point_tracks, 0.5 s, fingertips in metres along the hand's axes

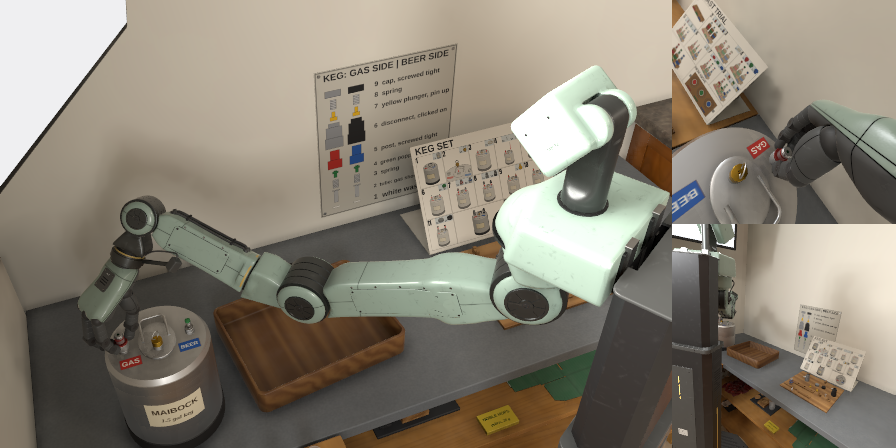R -428 227 1434, 3 77 64, -70 47 -54, 18, tips 19 37 148, 31 74 150, 8 73 149, -14 52 67. Base. Camera 2115, -3 -77 -64
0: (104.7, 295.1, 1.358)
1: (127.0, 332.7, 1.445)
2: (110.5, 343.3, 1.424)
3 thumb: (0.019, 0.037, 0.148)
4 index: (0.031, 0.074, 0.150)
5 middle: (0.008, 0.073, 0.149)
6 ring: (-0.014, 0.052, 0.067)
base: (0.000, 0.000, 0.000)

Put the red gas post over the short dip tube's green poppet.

0: (105.0, 296.5, 1.360)
1: (124.0, 336.0, 1.443)
2: (114.1, 342.4, 1.431)
3 thumb: (0.021, 0.049, 0.145)
4 index: (0.029, 0.065, 0.147)
5 middle: (0.007, 0.069, 0.147)
